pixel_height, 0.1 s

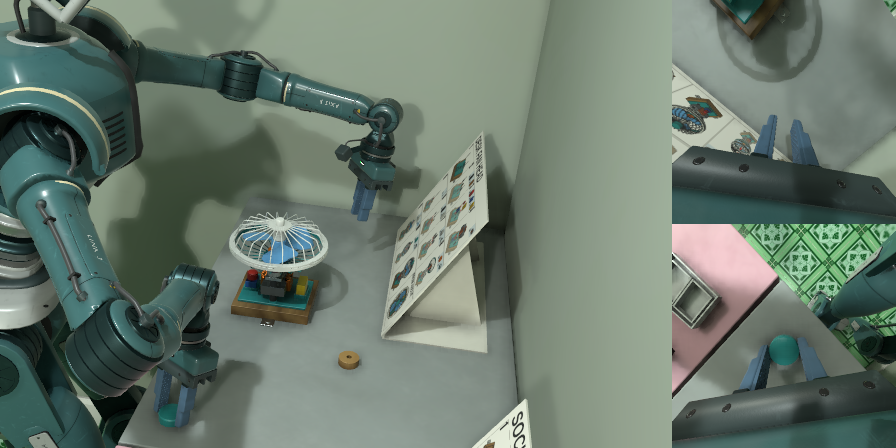R -183 866 1006, -13 98 -16, -77 0 64, 39. L 110 770 1534, -15 99 -7, -39 0 92, 21. Base. Camera 882, 4 46 89, 100 -8 0

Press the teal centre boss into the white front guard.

R171409017500500500490 L359211112 B500500500
